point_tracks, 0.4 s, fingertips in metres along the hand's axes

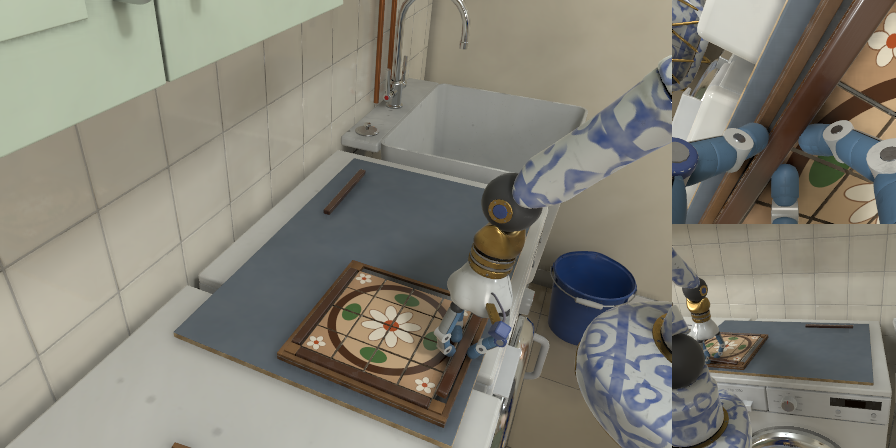R 188 181 837, -14 83 54, -88 -36 32, 22, tips 0 -20 147, 16 10 146, -16 10 146. Base. Camera 651, 2 -83 -55
0: (481.8, 281.5, 0.771)
1: (472.9, 348.8, 0.830)
2: (446.3, 336.9, 0.843)
3 thumb: (0.000, -0.020, 0.147)
4 index: (0.016, 0.010, 0.146)
5 middle: (-0.016, 0.010, 0.146)
base: (0.000, 0.000, 0.000)

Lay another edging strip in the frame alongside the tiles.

0: (481.9, 281.5, 0.771)
1: (475.1, 349.9, 0.828)
2: (444.2, 336.0, 0.844)
3 thumb: (0.000, -0.024, 0.147)
4 index: (0.020, 0.012, 0.146)
5 middle: (-0.019, 0.012, 0.146)
